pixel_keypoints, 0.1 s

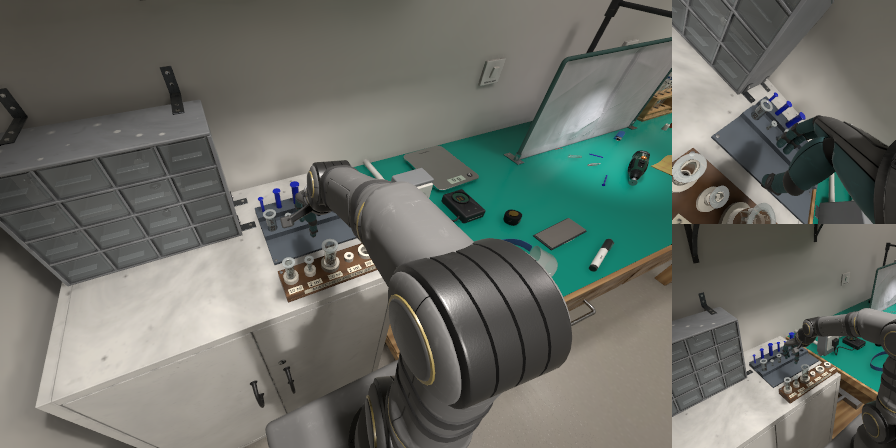R -59 1 675, 0 69 72, -40 -66 64, 39, tips 12 14 105, 20 65 106, 6 65 105. Base. Head -24 46. Camera 603, 0 -70 -72

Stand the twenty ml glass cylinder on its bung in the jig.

R443415552454494544445466547t500499500i500500500m500500500
